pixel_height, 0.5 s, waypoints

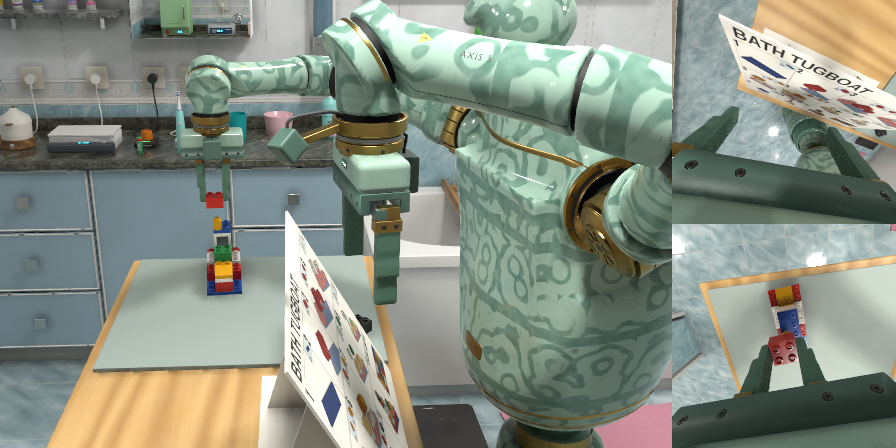R -225 447 1353, -1 100 0, 99 1 16, 31. L 33 305 697, 1 100 0, -22 0 98, 110. Base. Camera 619, 0 35 94, 100 0 0

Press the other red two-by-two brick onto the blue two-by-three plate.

R219198155501502500489 L367265314 B500500500
